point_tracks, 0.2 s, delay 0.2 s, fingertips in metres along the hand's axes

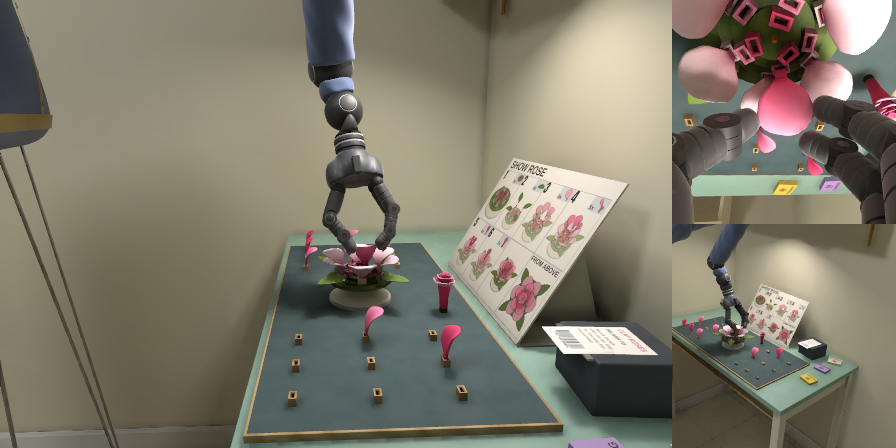R 57 32 860, 16 97 -19, 99 -14 10, 36, tips 0 -31 177, 15 31 179, -15 23 177. Base. Camera 1174, -2 -97 -23
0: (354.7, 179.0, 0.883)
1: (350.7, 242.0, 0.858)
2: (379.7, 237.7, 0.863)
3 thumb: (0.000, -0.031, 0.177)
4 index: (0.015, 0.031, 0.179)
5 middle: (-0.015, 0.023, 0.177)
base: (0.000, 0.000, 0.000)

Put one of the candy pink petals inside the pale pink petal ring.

0: (354.3, 185.1, 0.884)
1: (354.5, 247.7, 0.861)
2: (375.7, 244.4, 0.865)
3 thumb: (0.000, -0.024, 0.175)
4 index: (0.015, 0.020, 0.176)
